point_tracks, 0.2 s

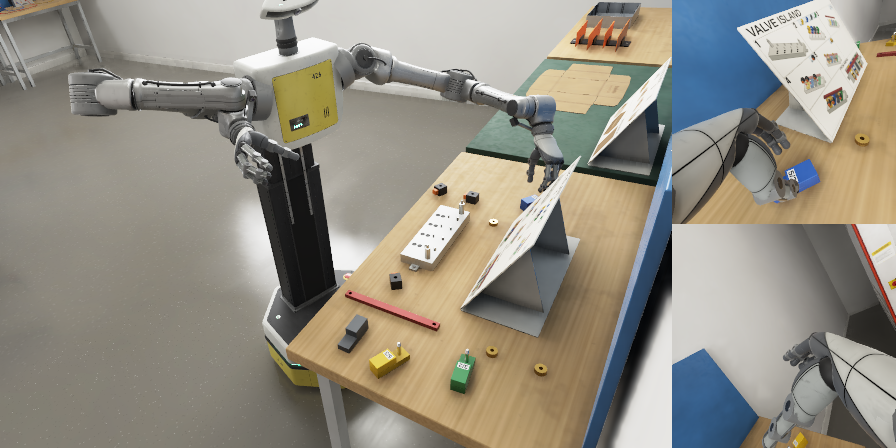R -122 -139 1093, 87 43 -24, -43 41 -80, 104, tips 9 -10 133, 25 112 135, 7 113 135, -11 113 131. L 624 -127 1532, -13 86 49, -34 -51 79, 47, tips 13 -19 134, 25 -83 136, 7 -83 135, -11 -43 71. Base. Camera 935, -11 -81 -57
0: (235.6, 139.2, 1.122)
1: (293.8, 152.0, 1.143)
2: (264.7, 169.4, 1.044)
3: (0.009, -0.010, 0.133)
4: (0.025, 0.112, 0.135)
5: (0.007, 0.113, 0.135)
6: (-0.011, 0.113, 0.131)
10: (549.0, 145.9, 1.473)
11: (528.6, 177.4, 1.559)
12: (542.9, 186.9, 1.506)
13: (0.013, -0.019, 0.134)
14: (0.025, -0.083, 0.136)
15: (0.007, -0.083, 0.135)
16: (-0.011, -0.043, 0.071)
base: (0.000, 0.000, 0.000)

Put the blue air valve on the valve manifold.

0: (235.7, 139.3, 1.122)
1: (293.9, 152.0, 1.143)
2: (264.9, 169.4, 1.044)
10: (547.0, 154.4, 1.487)
11: (526.7, 184.8, 1.574)
12: (540.8, 194.7, 1.521)
13: (0.014, -0.019, 0.134)
15: (0.006, -0.083, 0.136)
